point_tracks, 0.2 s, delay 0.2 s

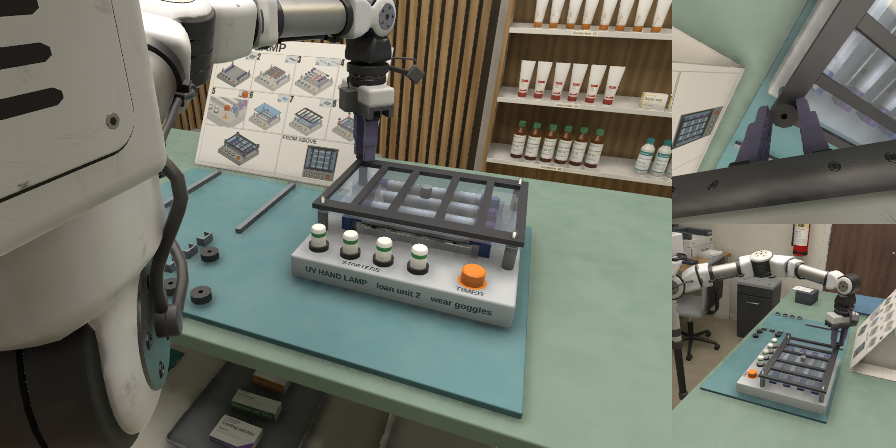R 51 -132 824, -1 88 48, 39 44 -81, 27. Base. Camera 394, 1 -88 -48
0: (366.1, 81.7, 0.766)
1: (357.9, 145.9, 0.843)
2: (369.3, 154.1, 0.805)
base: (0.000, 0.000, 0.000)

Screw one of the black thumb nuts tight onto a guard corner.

0: (366.1, 81.9, 0.765)
1: (367.5, 146.7, 0.839)
2: (359.2, 153.7, 0.806)
